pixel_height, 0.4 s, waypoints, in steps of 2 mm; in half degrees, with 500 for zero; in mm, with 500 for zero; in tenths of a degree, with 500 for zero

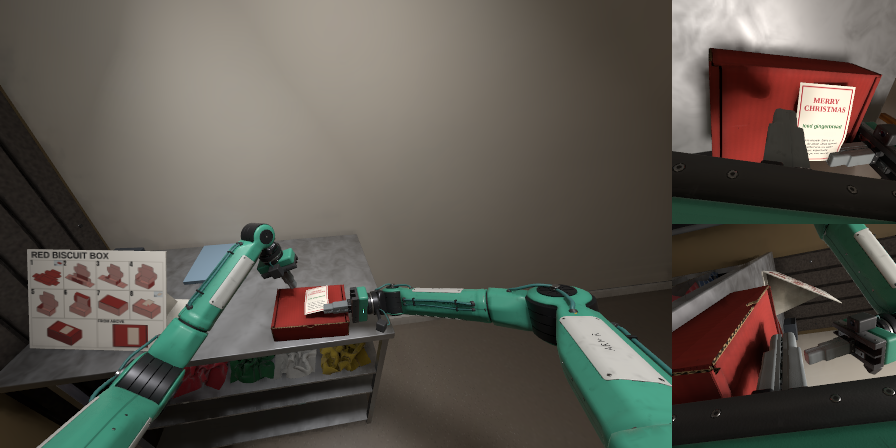R -26 578 445, -99 5 -11, -5 -100 -1, 0. L -142 549 519, 36 93 2, 93 -36 7, 0. Base. Camera 1540, 0 53 85, 100 0 0

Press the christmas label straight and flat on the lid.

R327308481500500500501 L313287482500500503500
